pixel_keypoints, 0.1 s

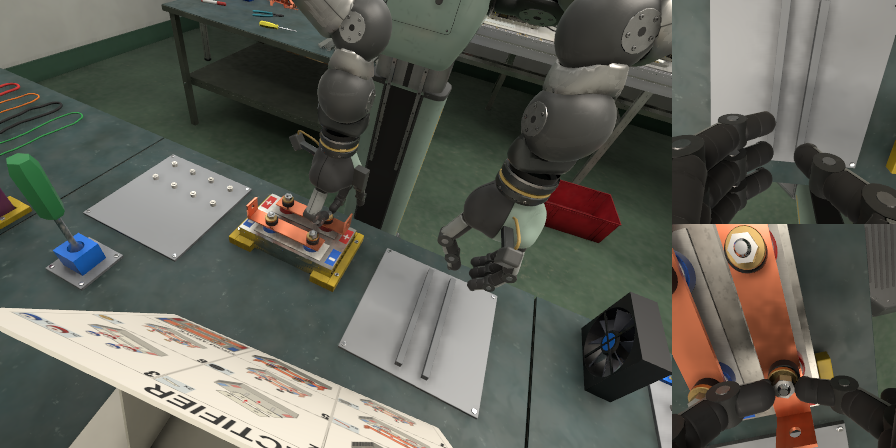R -14 -16 631, -12 68 72, 57 -55 61, 12, tips 0 -15 129, 23 84 143, 0 15 132, -23 78 145. L 191 61 502, -14 69 71, -91 -37 18, 14, tips 0 16 145, 23 -15 146, 0 -15 147, -23 -15 146. Base. Camera 517, 12 -69 -72

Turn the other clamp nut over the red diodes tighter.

R498406503486494498495476506t500499500i500510493m500499499r500515491 L670472500620555499639567501t500500500i500500500m500500500r500500500 B500500500
